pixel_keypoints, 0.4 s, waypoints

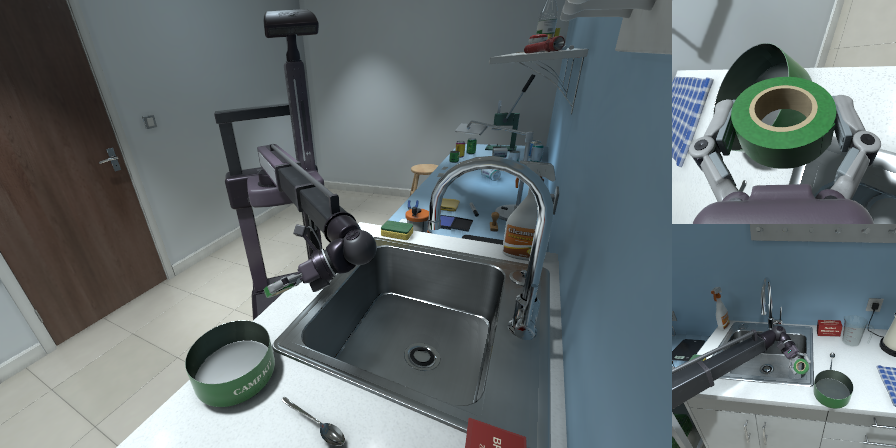R -126 137 696, -89 45 3, 12 18 98, 61. Camera 525, -8 -90 -43

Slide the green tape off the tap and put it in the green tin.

R444601392385656420398626414
